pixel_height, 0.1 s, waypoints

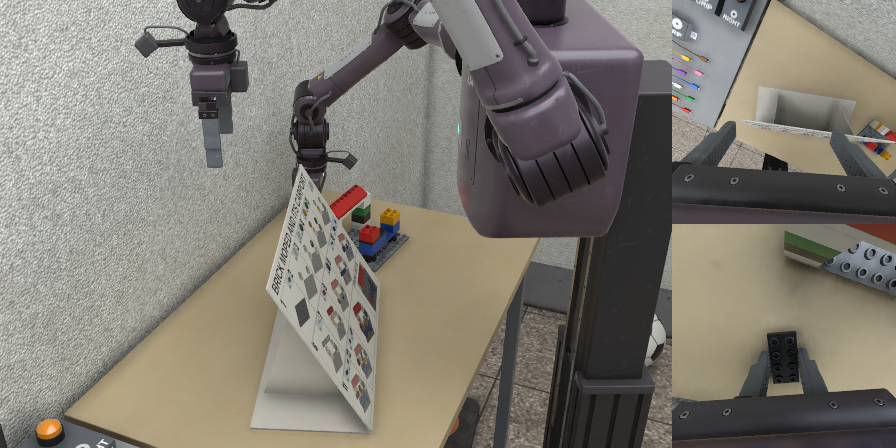R -64 888 1644, 0 100 0, -13 0 -99, 31. L -171 456 1071, 0 100 0, 1 0 100, 110. Base. Camera 902, -1 48 87, 100 1 0

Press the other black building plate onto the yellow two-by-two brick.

R312207034500499499469 L219140446500500500500 B500500500
